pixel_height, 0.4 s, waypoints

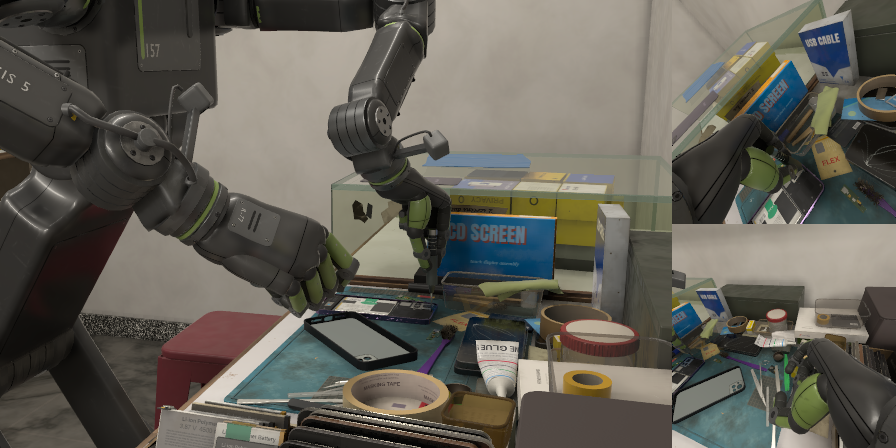R -31 214 699, 20 76 62, 95 0 -30, 16, tips 17 25 107, 17 69 108, 6 44 74, -10 40 66, -21 39 59. L 129 265 1001, 9 100 -2, -68 5 -73, 1, tips 17 -34 124, 16 -56 126, 6 -45 62, -10 -44 55, -20 -38 54. Base. Camera 349, 0 21 98, 100 1 0

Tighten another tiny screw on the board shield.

R305288135500500500501t500499500i500501500m500500499l500500500 L430260081500535500499t501482494i504519492r500500500l501500500 B500500500
